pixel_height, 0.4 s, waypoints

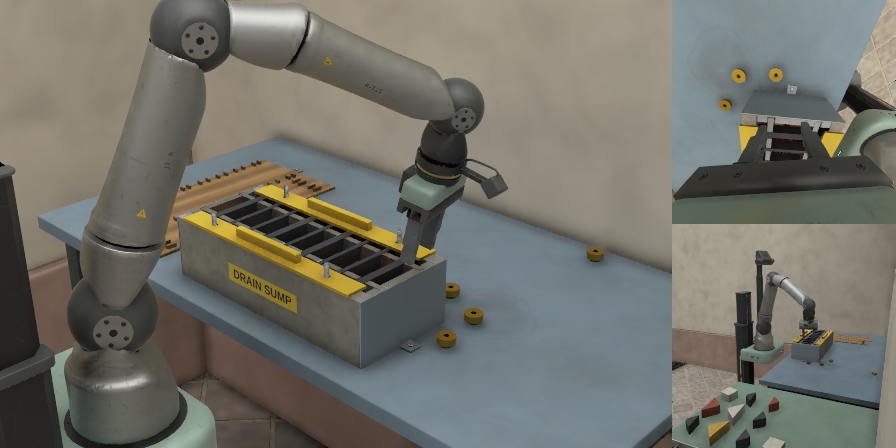R 107 628 1277, -19 97 12, -54 0 -84, 47. Base. Camera 777, -1 42 91, 100 2 0

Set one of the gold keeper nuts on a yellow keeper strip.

R448297074500500500500 B500501500
